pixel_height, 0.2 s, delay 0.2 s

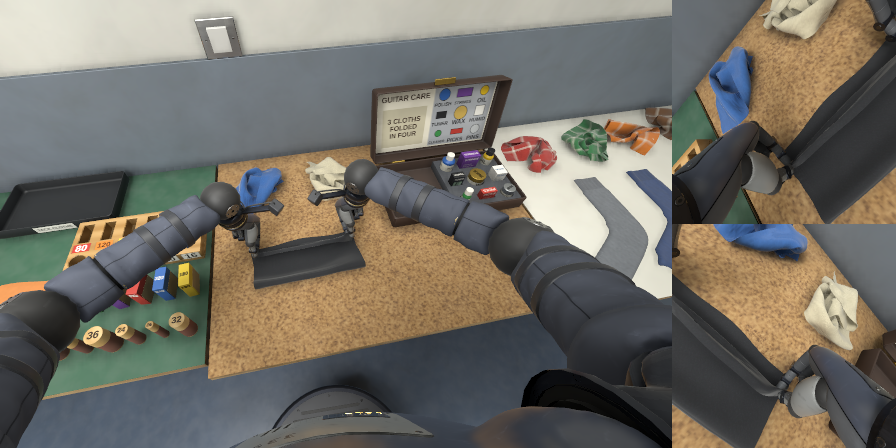R 35 663 435, 15 91 -40, -31 42 85, 0, tips 9 42 122, 17 51 123, 7 45 63, -10 43 56, -22 42 51. L -208 660 377, 1 91 -42, 3 -42 -91, 0, tips 15 -41 123, 16 -55 124, 6 -45 62, -11 -43 56, -22 -42 51. Base. Head -8 55. Camera 691, 0 82 57, 100 0 0

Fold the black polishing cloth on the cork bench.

R348232026t508521492i504483491m500499502r500499502l500500501 L254251028499500500500t503476488i505524488m500500501r500500500l501501501 B500500500 E499500
